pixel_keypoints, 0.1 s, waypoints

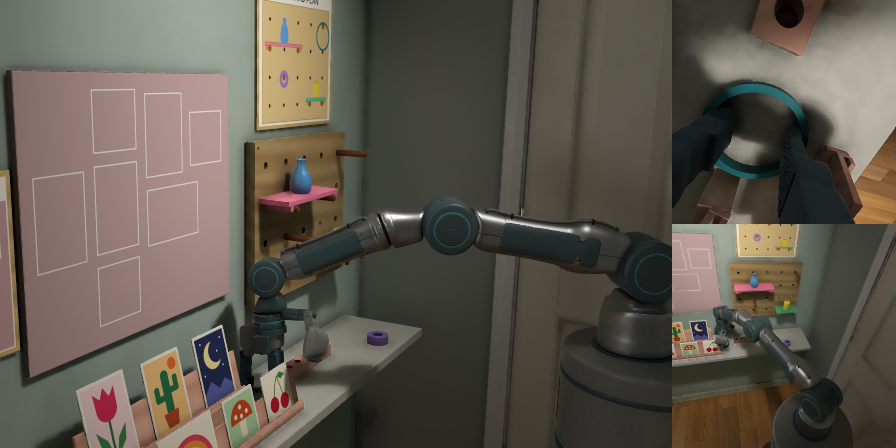R -131 353 1549, 3 100 8, 93 0 -36, 47. Base. Camera 665, 2 -98 -19

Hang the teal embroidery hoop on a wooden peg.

R434669499420752500452757498 B500500500
